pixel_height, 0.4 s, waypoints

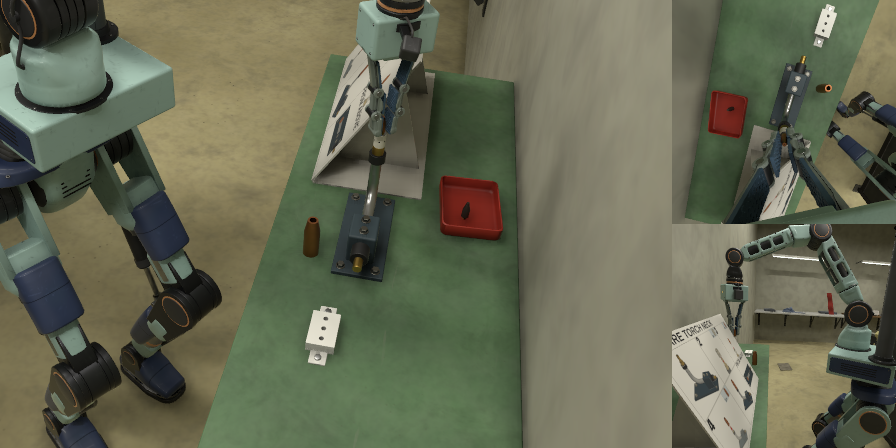R 121 635 924, 0 100 0, -92 0 -39, 11. Base. Camera 828, 5 68 73, 100 -8 0

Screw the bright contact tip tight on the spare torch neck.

R383119193500600499489 B500500500
